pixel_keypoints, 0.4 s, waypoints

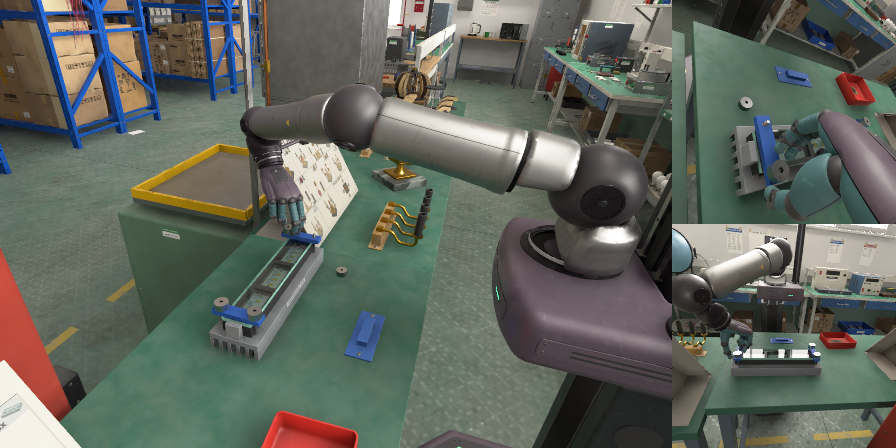R -109 1 925, -5 87 49, 55 44 -71, 38, tips 15 20 124, 24 73 126, 7 73 125, -10 40 66, -21 39 60. Base. Camera 1376, 4 -87 -49

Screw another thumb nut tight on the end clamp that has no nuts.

R451428499442498478463500522t500500500i500500500m500500500r500500500l500500500 B500500500
